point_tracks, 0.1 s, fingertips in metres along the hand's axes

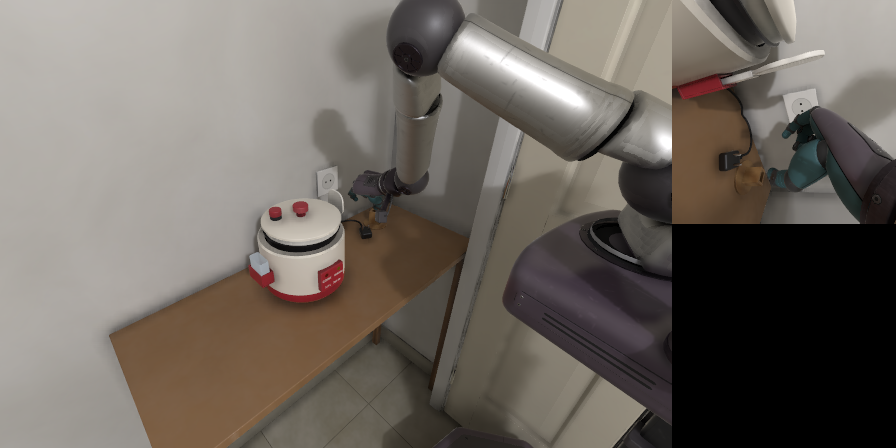R 86 -63 960, 11 36 93, -88 -40 26, 33, tips 15 14 124, 15 79 125, 6 44 74, -10 40 66, -22 39 60. Camera 1401, -1 -85 -53
0: (363.4, 181.9, 0.848)
1: (372.9, 204.8, 0.953)
2: (356.5, 197.9, 0.967)
3 thumb: (0.015, 0.014, 0.124)
4 index: (0.015, 0.079, 0.125)
5 middle: (0.006, 0.044, 0.074)
6 ring: (-0.010, 0.040, 0.066)
7 little: (-0.022, 0.039, 0.060)

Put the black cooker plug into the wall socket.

0: (368.2, 192.2, 0.863)
1: (374.4, 210.8, 0.974)
2: (357.0, 206.7, 0.980)
3 thumb: (0.014, 0.014, 0.124)
4 index: (0.015, 0.080, 0.125)
7 little: (-0.021, 0.039, 0.060)
